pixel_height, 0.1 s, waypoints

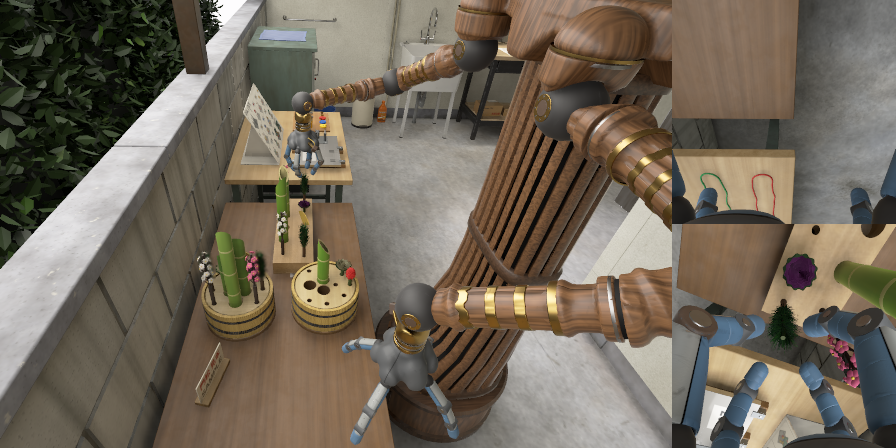R -101 777 1362, 0 100 0, -95 1 30, 60, tips 0 -41 179, 40 0 179, 0 39 178, -40 0 179. L 165 776 411, 0 100 0, 65 0 76, 195, tips 0 136 159, 138 0 162, 0 -138 162, -138 0 162. Base. Camera 1004, 3 62 79, 100 -5 0

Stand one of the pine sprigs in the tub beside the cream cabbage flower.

R303175195501500501501t500500500i499500500m500500500r500500500 L394389227500500500500t500500500i500500500m500500500r500500500 B500500500
